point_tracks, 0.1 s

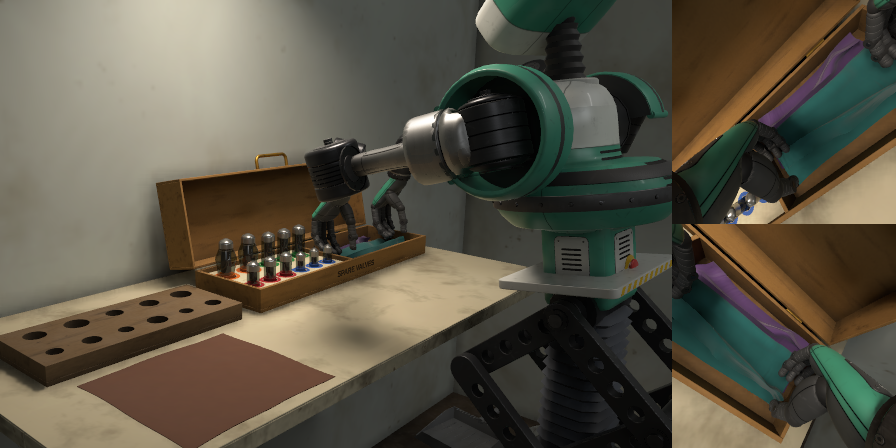R 149 17 1678, 32 95 -4, -75 28 60, 36, tips 15 21 124, 21 72 125, 4 72 125, -13 73 122, -27 76 109. L 19 52 1510, 27 96 -9, 69 -26 -68, 36, tips 15 -21 125, 21 -72 125, 4 -72 125, -12 -73 122, -27 -76 108. Base. Camera 1209, 2 -98 -21
0: (378.5, 185.4, 1.683)
1: (402.4, 226.8, 1.661)
2: (384.8, 232.8, 1.695)
3: (0.015, 0.021, 0.124)
4: (0.021, 0.072, 0.125)
5: (0.004, 0.072, 0.125)
6: (-0.013, 0.073, 0.122)
7: (-0.027, 0.076, 0.109)
10: (329.0, 195.9, 1.521)
11: (351.7, 242.9, 1.491)
12: (334.9, 248.6, 1.529)
13: (0.015, -0.021, 0.125)
14: (0.021, -0.072, 0.125)
15: (0.004, -0.072, 0.125)
16: (-0.012, -0.073, 0.122)
17: (-0.027, -0.076, 0.108)
base: (0.000, 0.000, 0.000)

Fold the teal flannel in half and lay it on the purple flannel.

0: (378.3, 185.6, 1.685)
1: (402.5, 226.9, 1.662)
2: (384.7, 233.1, 1.695)
3: (0.015, 0.021, 0.125)
7: (-0.027, 0.078, 0.110)
10: (328.5, 196.2, 1.521)
11: (351.6, 243.0, 1.492)
12: (335.1, 248.8, 1.530)
13: (0.015, -0.022, 0.124)
14: (0.021, -0.072, 0.126)
15: (0.004, -0.073, 0.126)
17: (-0.027, -0.080, 0.109)
